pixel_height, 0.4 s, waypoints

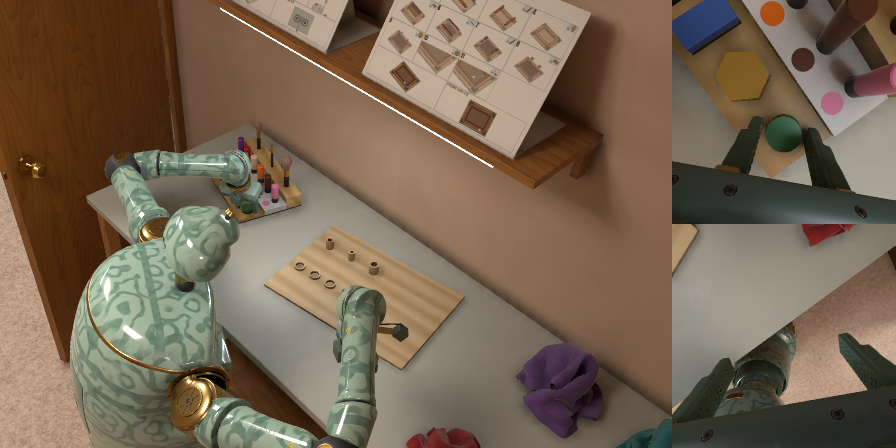R 100 1215 906, 0 100 0, 33 0 -94, 110. L -188 1382 1624, 12 94 32, 94 0 -33, 45. Base. Camera 1413, 3 66 75, 100 -5 0

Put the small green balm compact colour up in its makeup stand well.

R353375199 L247198060500501500500 B500500500
